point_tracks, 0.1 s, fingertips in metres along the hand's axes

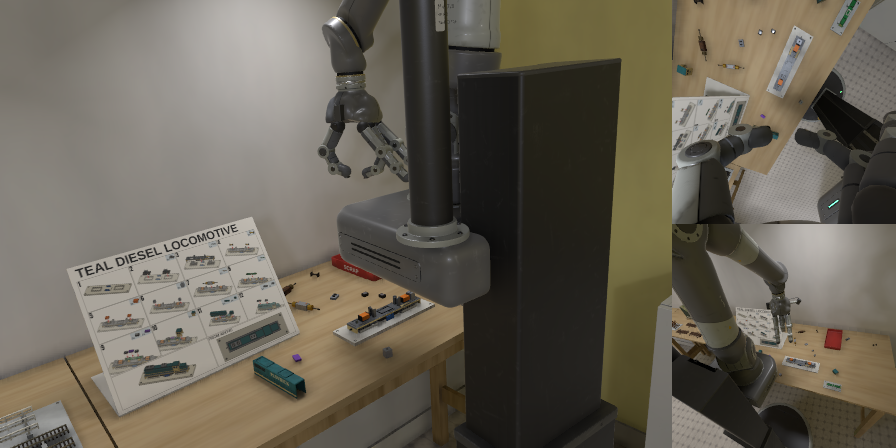R 44 -101 1101, 7 96 28, 87 7 -48, 27, tips 0 -26 158, 30 125 157, 0 24 160, -30 122 159. Base. Camera 596, -9 -95 -29
0: (352.1, 116.6, 1.067)
1: (346.0, 174.4, 1.113)
2: (365.9, 175.1, 1.090)
3 thumb: (0.000, -0.026, 0.158)
4 index: (0.030, 0.125, 0.157)
5 middle: (0.000, 0.024, 0.160)
6 ring: (-0.030, 0.122, 0.159)
base: (0.000, 0.000, 0.000)

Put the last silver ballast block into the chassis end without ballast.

0: (340.9, 127.2, 1.057)
1: (333.9, 186.0, 1.095)
2: (355.1, 186.1, 1.078)
3 thumb: (0.000, -0.027, 0.158)
5 middle: (0.000, 0.023, 0.160)
6 ring: (-0.030, 0.125, 0.156)
